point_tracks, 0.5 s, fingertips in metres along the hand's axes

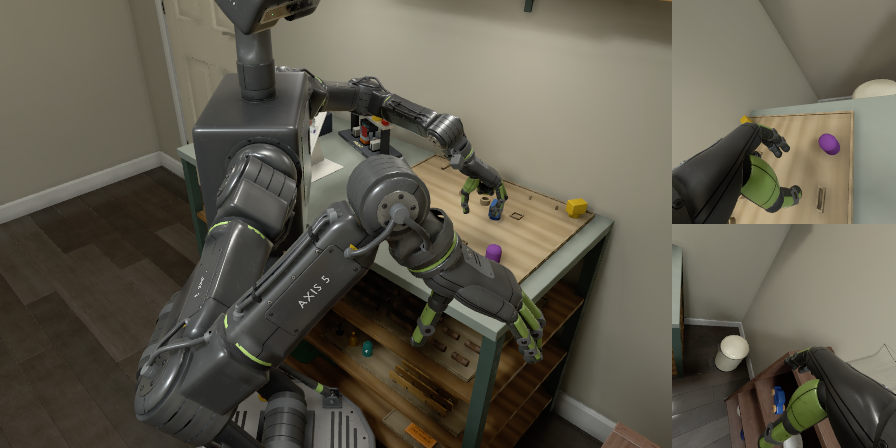R 154 129 607, 1 84 55, 100 0 -2, 96, tips 15 -12 123, 21 106 124, 4 106 125, -13 107 122, -28 104 102. L 354 -36 1304, 1 84 55, -100 -3 6, 50, tips 15 -14 124, 24 -79 126, 6 -79 125, -10 -40 66, -21 -39 60. Base. Camera 801, -1 -84 -55
0: (485.1, 251.5, 0.541)
1: (418.9, 336.2, 0.608)
2: (521.2, 336.5, 0.606)
3 thumb: (0.015, -0.012, 0.123)
4 index: (0.021, 0.106, 0.124)
5 middle: (0.004, 0.106, 0.125)
6 ring: (-0.013, 0.107, 0.122)
7 little: (-0.028, 0.104, 0.102)
10: (486.7, 164.1, 1.238)
11: (465.0, 207.7, 1.306)
12: (494.1, 208.5, 1.302)
13 thumb: (0.015, -0.014, 0.124)
14 index: (0.024, -0.079, 0.126)
15 middle: (0.006, -0.079, 0.125)
16 ring: (-0.010, -0.040, 0.066)
17 little: (-0.021, -0.039, 0.060)
base: (0.000, 0.000, 0.000)

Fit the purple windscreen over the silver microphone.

0: (485.3, 252.1, 0.541)
1: (419.0, 336.8, 0.608)
2: (521.4, 337.0, 0.606)
10: (505.6, 191.6, 1.191)
11: (482.0, 235.3, 1.259)
12: (512.3, 236.2, 1.254)
17 little: (-0.022, -0.039, 0.059)
base: (0.000, 0.000, 0.001)
